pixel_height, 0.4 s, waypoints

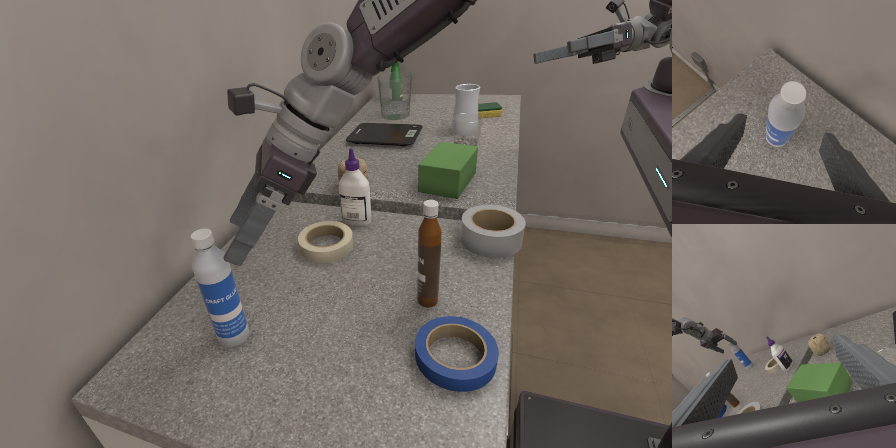R 486 217 1004, -98 7 -20, -16 34 92, 110. L -163 300 467, -60 79 -9, -14 1 99, 84. Camera 490, -5 53 84, 100 9 0

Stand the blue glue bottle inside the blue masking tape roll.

R555051273500500500500 L213271134501498501500
